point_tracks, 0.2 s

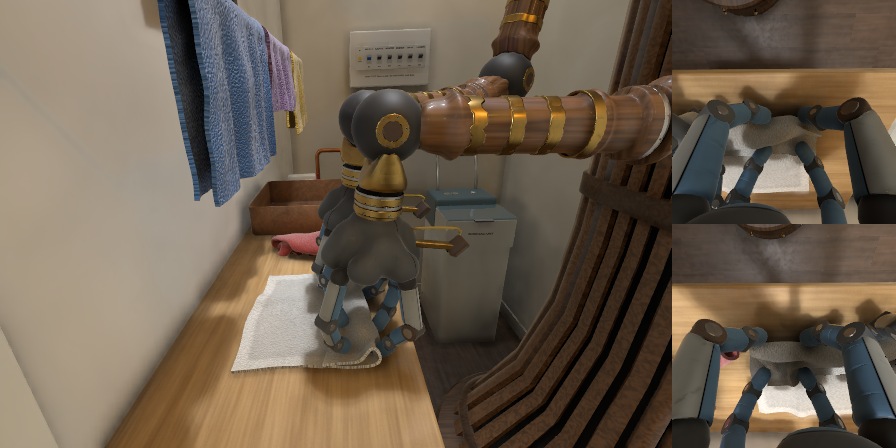R 26 102 615, -7 93 37, -71 22 -67, 64, tips 0 -43 177, 41 0 177, 0 41 177, -40 0 177. L 37 153 483, -7 93 36, 70 31 -65, 57, tips 0 38 177, 37 0 177, -1 -38 177, -36 0 176. Base. Camera 1202, -3 -93 -36
0: (355.1, 217.6, 0.571)
1: (364.5, 271.7, 0.643)
2: (332.7, 286.9, 0.587)
3: (0.000, -0.043, 0.177)
4: (0.041, 0.000, 0.177)
5: (0.000, 0.041, 0.177)
6: (-0.040, 0.000, 0.177)
10: (370.5, 255.1, 0.440)
11: (382.1, 344.6, 0.458)
12: (342.1, 316.9, 0.508)
13: (0.000, 0.038, 0.177)
14: (0.037, 0.000, 0.177)
15: (-0.001, -0.038, 0.177)
16: (-0.036, 0.000, 0.176)
base: (0.000, 0.000, 0.000)

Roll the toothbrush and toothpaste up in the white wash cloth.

0: (357.2, 217.6, 0.572)
1: (365.0, 272.2, 0.642)
2: (335.3, 286.2, 0.589)
3: (0.000, -0.042, 0.177)
4: (0.038, 0.000, 0.176)
5: (0.000, 0.037, 0.176)
6: (-0.037, 0.000, 0.177)
10: (371.9, 255.2, 0.439)
11: (381.7, 343.9, 0.459)
12: (344.0, 317.7, 0.506)
13: (0.000, 0.037, 0.177)
14: (0.035, 0.000, 0.177)
15: (0.000, -0.035, 0.176)
16: (-0.034, 0.000, 0.176)
